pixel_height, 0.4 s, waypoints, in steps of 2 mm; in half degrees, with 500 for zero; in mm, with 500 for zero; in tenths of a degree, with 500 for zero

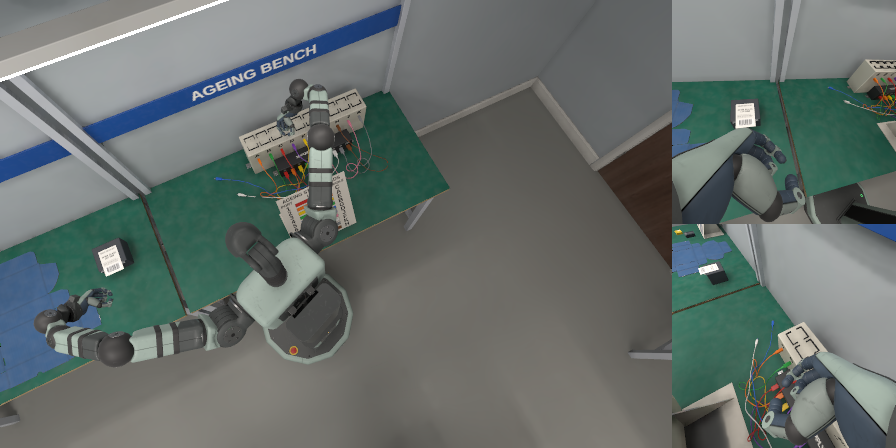R -158 1370 786, 14 71 -69, -73 55 41, 10, tips 15 24 91, 14 56 92, 5 36 62, -8 34 55. L -725 1372 160, 80 59 8, 48 -56 -68, 10, tips 14 -24 90, 14 -55 91, 6 -37 63, -8 -34 55. Base. Camera 2523, 2 95 30, 100 -2 0

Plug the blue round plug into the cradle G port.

R287135577500500500499i500500500m500500500r500500500 L113296576500500500500i500500500m500500500r500500500 B497532546
